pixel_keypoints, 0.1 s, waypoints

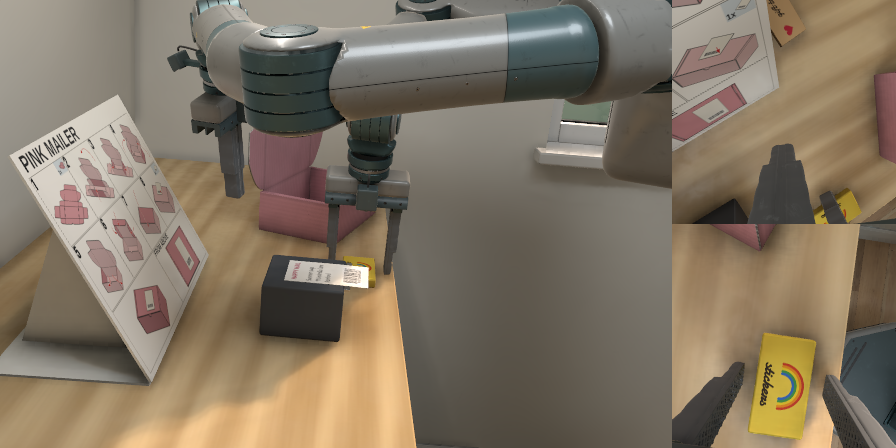R 39 65 1260, -7 87 49, 100 8 0, 81. L -159 -56 1189, 1 86 52, 37 -48 79, 0. Base. Camera 475, 8 -95 -31

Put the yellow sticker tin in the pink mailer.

R529465501492556501553563501 L392340500 B500500500
